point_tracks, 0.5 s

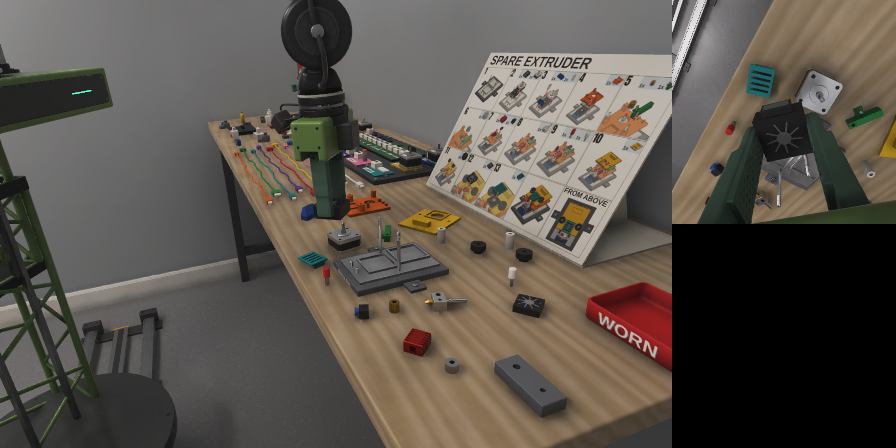R -5 -21 666, 9 92 37, 37 -38 85, 39. Base. Camera 317, -7 -92 -38
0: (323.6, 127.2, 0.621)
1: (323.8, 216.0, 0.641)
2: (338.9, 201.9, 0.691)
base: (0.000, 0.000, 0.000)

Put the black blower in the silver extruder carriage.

0: (340.7, 120.0, 0.593)
1: (345.1, 212.8, 0.611)
2: (348.3, 199.7, 0.662)
